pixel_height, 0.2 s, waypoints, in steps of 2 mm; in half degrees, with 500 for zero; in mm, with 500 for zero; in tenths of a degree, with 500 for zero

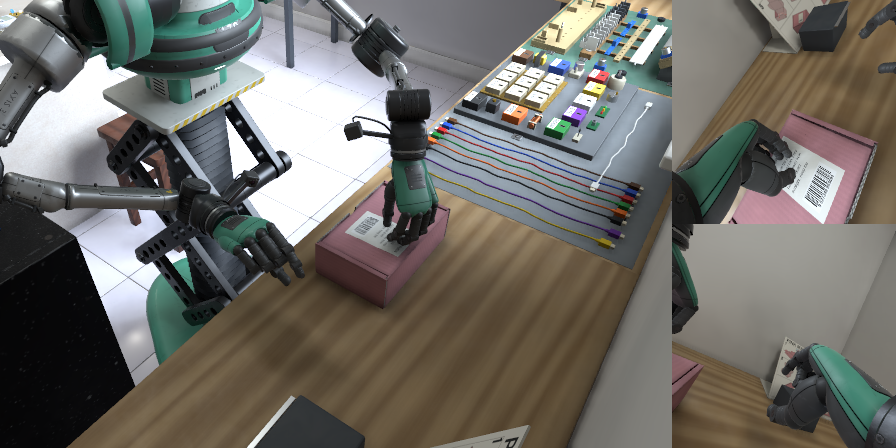R -59 647 603, 63 61 -48, 38 -78 -49, 32, tips 15 14 125, 15 79 126, 6 43 74, -10 40 66, -22 40 59. L 112 673 744, -20 96 18, -36 -24 90, 18, tips 15 -33 124, 21 -62 126, 4 -69 129, -13 -63 123, -28 -63 109. Base. Camera 1535, 1 67 75, 100 -2 0

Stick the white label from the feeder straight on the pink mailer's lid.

R290274444500500500501t500500500i500500500m500500499r500500500l500500499 L388230432500493501508t500499500i500500499m500484503r501502499l500499500 B500500500
